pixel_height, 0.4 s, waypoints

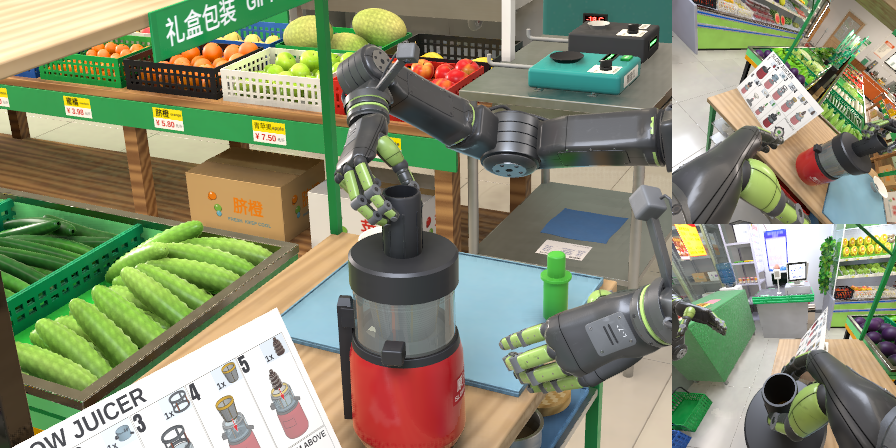R 52 549 1312, 49 76 -43, -66 0 -75, 43, tips 15 17 125, 23 75 126, 5 76 126, -10 43 56, -22 42 51. L 202 558 992, -8 45 89, 91 -32 24, 96, tips 15 12 123, 21 -106 124, 4 -106 125, -13 -107 122, -28 -104 102. Base. Camera 905, -2 40 92, 100 6 0

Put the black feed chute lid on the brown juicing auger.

R399215343500500500485t505545483i498476494m500475491r500499500l501500501 L559323346500499500500t500500500i500500500m500500500 B500500500
